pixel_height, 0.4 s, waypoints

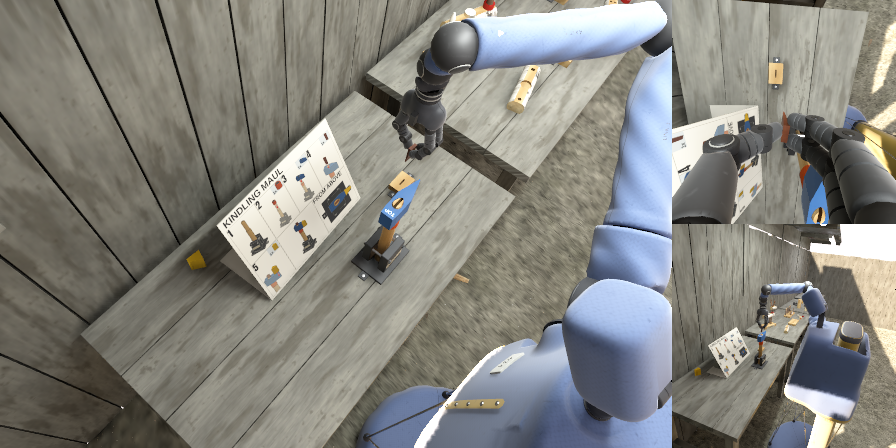R 252 980 757, 1 100 -1, 77 -2 -64, 3, tips 0 -12 176, 15 14 178, -15 13 178. Base. Camera 1296, 5 88 47, 100 -6 0

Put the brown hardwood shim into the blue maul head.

R413143393498500499497t500503499i500496499m500497499 B500500500
